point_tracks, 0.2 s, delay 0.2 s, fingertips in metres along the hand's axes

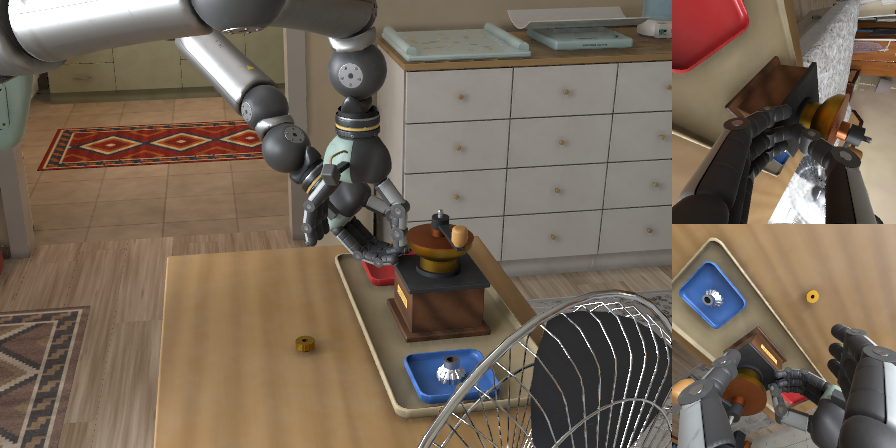R 31 15 1261, 1 92 38, -93 -13 34, 104, tips 0 -61 145, 23 61 147, 0 60 147, -23 61 147. L 92 41 1387, 73 68 -9, 54 -64 -54, 0, tips 0 16 144, 23 -1 145, 0 2 140, -23 -1 145. Base. Camera 663, -1 -93 -38
0: (356.9, 151.8, 1.216)
1: (399.7, 239.6, 1.240)
2: (316.3, 228.0, 1.283)
3 thumb: (0.000, -0.061, 0.145)
4 index: (0.023, 0.061, 0.147)
5 middle: (0.000, 0.060, 0.147)
6 ring: (-0.023, 0.061, 0.147)
10: (338.2, 196.7, 1.397)
11: (398.5, 245.7, 1.381)
12: (391.1, 253.8, 1.392)
13 thumb: (0.000, 0.016, 0.144)
14 index: (0.023, -0.001, 0.145)
15 middle: (0.000, 0.002, 0.140)
16 ring: (-0.023, -0.001, 0.145)
base: (0.000, 0.000, 0.000)

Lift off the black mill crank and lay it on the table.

0: (397.2, 117.3, 1.208)
1: (430.6, 215.5, 1.202)
2: (364.2, 187.7, 1.305)
3 thumb: (0.000, -0.070, 0.145)
4 index: (0.023, 0.067, 0.147)
5 middle: (0.000, 0.067, 0.147)
6 ring: (-0.023, 0.068, 0.147)
10: (338.3, 201.5, 1.400)
11: (399.4, 249.5, 1.383)
12: (389.7, 259.9, 1.397)
13 thumb: (0.000, 0.013, 0.143)
14 index: (0.023, -0.003, 0.146)
15 middle: (0.000, -0.011, 0.146)
16 ring: (-0.023, -0.003, 0.146)
